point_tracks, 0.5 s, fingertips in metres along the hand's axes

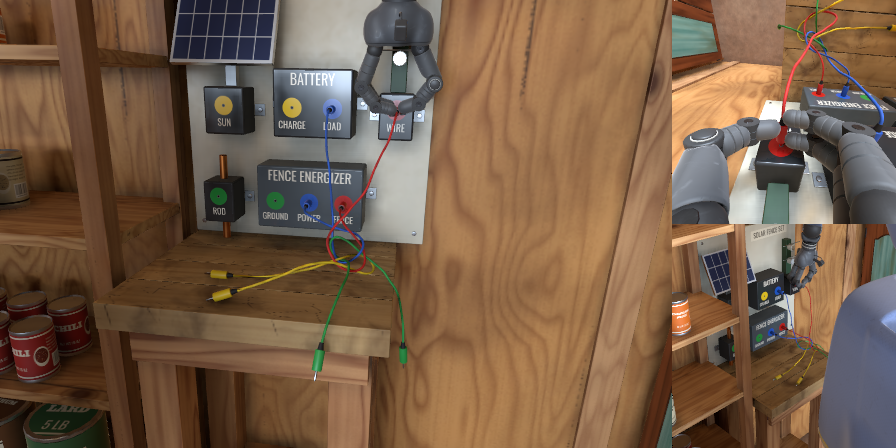R 104 -196 804, 3 88 48, -99 -4 13, 3, tips 0 -16 160, 15 8 160, -15 12 161. Camera 1093, 2 -96 -29
0: (396.9, 37.6, 0.746)
1: (401.1, 111.0, 0.803)
2: (387.7, 110.9, 0.806)
3 thumb: (0.000, -0.016, 0.160)
4 index: (0.015, 0.008, 0.160)
5 middle: (-0.015, 0.012, 0.161)

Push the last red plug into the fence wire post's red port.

0: (397.3, 38.1, 0.758)
1: (400.4, 110.4, 0.815)
2: (389.1, 110.3, 0.817)
3 thumb: (0.000, 0.004, 0.146)
4 index: (0.015, -0.006, 0.151)
5 middle: (-0.015, -0.006, 0.151)
